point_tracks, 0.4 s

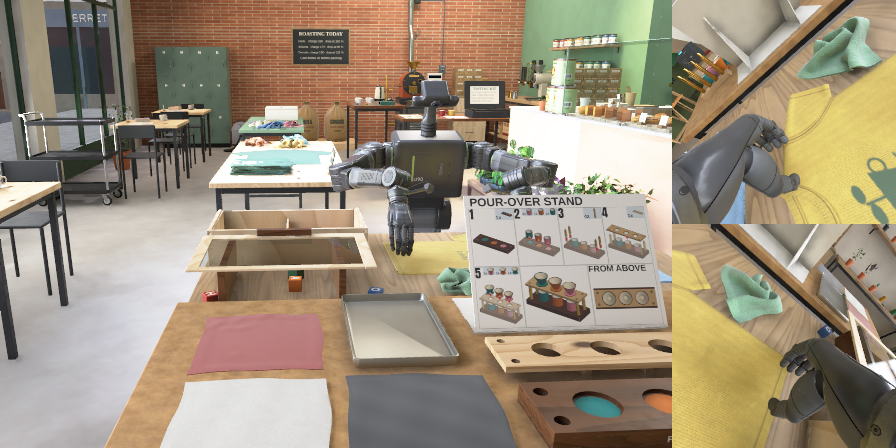R 211 74 1785, 0 97 26, 6 26 -96, 50, tips 15 14 124, 21 80 125, 4 80 125, -12 80 122, -27 82 109. L 568 73 1807, 0 97 26, -6 -26 96, 50, tips 15 -15 125, 21 -79 126, 4 -80 126, -12 -80 122, -27 -82 109. Base. Camera 1391, 0 -97 -26
0: (405.2, 209.2, 1.754)
1: (402.2, 243.9, 1.819)
2: (406.1, 250.8, 1.752)
3: (0.015, 0.014, 0.124)
4: (0.021, 0.080, 0.125)
5: (0.004, 0.080, 0.125)
6: (-0.012, 0.080, 0.122)
7: (-0.027, 0.082, 0.109)
10: (521.6, 208.8, 1.776)
11: (514.3, 243.1, 1.841)
12: (522.5, 249.9, 1.774)
13: (0.015, -0.015, 0.125)
14: (0.021, -0.079, 0.126)
15: (0.004, -0.080, 0.126)
16: (-0.012, -0.080, 0.122)
17: (-0.027, -0.082, 0.109)
base: (0.000, 0.000, 0.000)

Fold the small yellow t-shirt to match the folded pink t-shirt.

0: (405.3, 210.1, 1.755)
1: (402.3, 244.8, 1.820)
2: (406.2, 251.7, 1.752)
10: (521.5, 209.1, 1.777)
11: (514.1, 243.4, 1.842)
12: (522.4, 250.1, 1.775)
13: (0.015, -0.014, 0.125)
14: (0.021, -0.080, 0.126)
17: (-0.027, -0.081, 0.109)
